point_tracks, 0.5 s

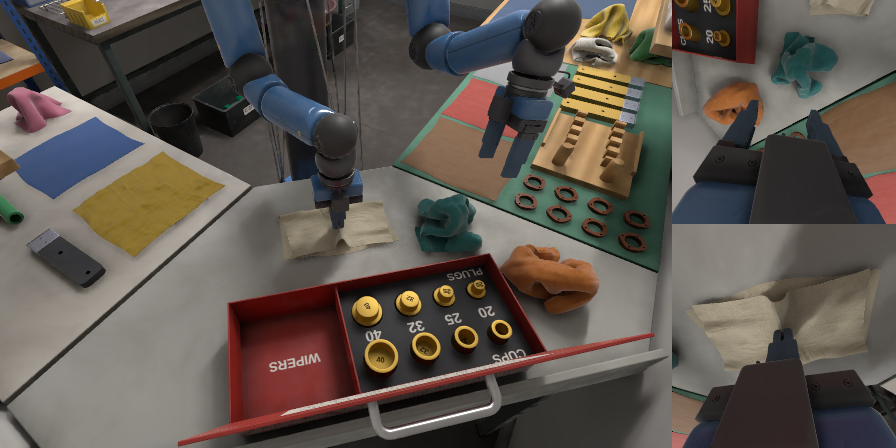R 3 -7 781, 2 64 77, -98 15 -10, 2. L 302 -117 666, -10 81 57, -18 -58 80, 70. Base. Camera 625, -2 -64 -77
0: (335.6, 179.4, 0.688)
1: (341.5, 218.9, 0.782)
2: (331.6, 220.5, 0.780)
10: (523.3, 93.8, 0.597)
11: (485.2, 149.7, 0.702)
12: (511.4, 171.1, 0.630)
base: (0.000, 0.000, 0.000)

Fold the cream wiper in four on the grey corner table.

0: (335.8, 184.9, 0.699)
1: (343.8, 222.9, 0.793)
2: (329.6, 225.1, 0.790)
